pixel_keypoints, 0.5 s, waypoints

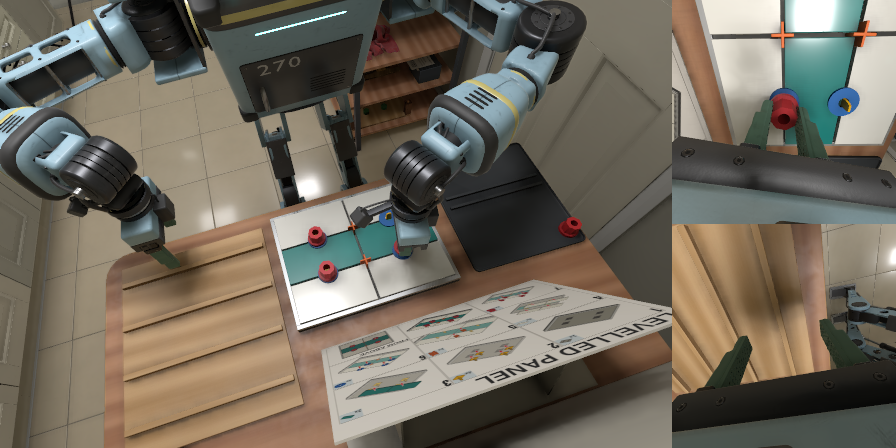R -306 32 696, 8 51 86, -30 -81 51, 81. L 128 33 709, 7 50 86, -5 -86 51, 28. Base. Camera 701, -7 -50 -86

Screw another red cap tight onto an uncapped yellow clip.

R300471501 L573473501571522487562529515 B500500500
